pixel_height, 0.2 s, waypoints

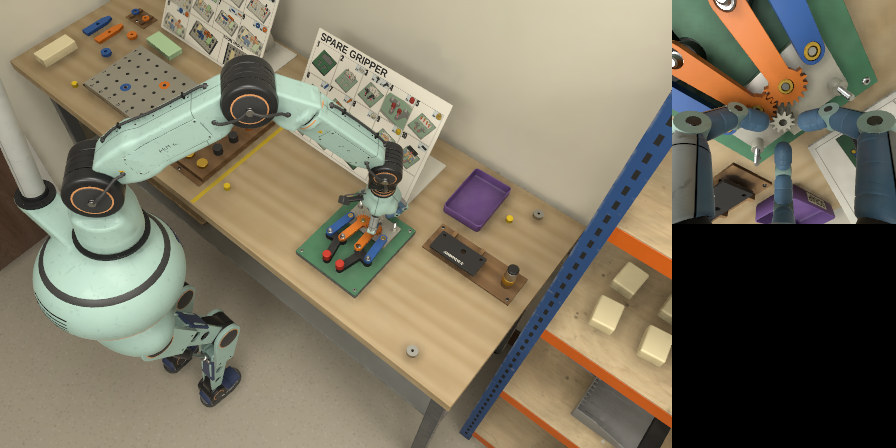R 112 1282 868, 0 99 12, 36 -12 93, 31, tips 0 -24 132, 20 11 133, -20 11 132. Base. Camera 1322, 0 83 55, 100 0 0

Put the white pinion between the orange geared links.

R375206078500500500501t500501500i500500500m500500500 B500501500
